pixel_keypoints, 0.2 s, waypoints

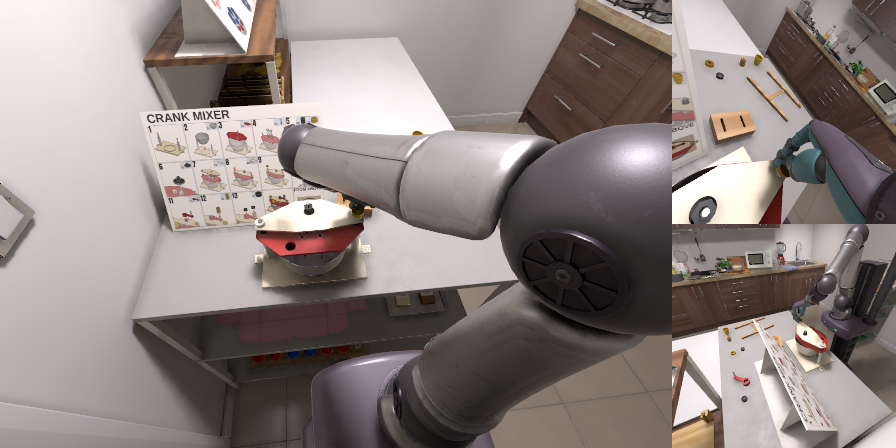R 40 -39 633, 0 61 79, 83 -44 34, 0, tips 14 63 115, 22 46 124, 11 64 129, -10 43 56, -22 42 51. Base. Camera 634, 0 -62 -78

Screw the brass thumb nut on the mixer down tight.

R521409500513477498522469502t504506497i498490494m494476488r500500500l500500500 B501500500
